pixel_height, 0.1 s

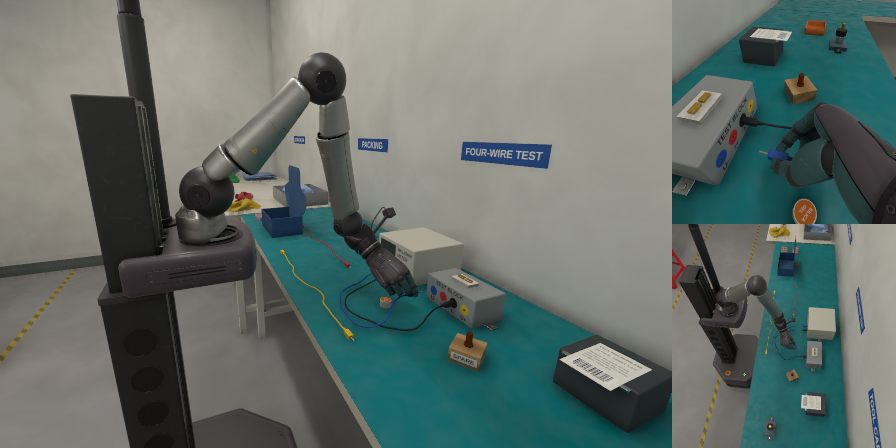R 194 385 751, 55 82 18, 32 -1 -95, 1, tips 15 35 124, 16 57 125, 7 45 63, -10 43 56, -22 42 51. Base. Camera 444, 0 27 96, 100 -1 0

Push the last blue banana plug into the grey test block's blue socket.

R417290045500498499499t502514496i502486495m500500500r500500500l501500500 B500500500
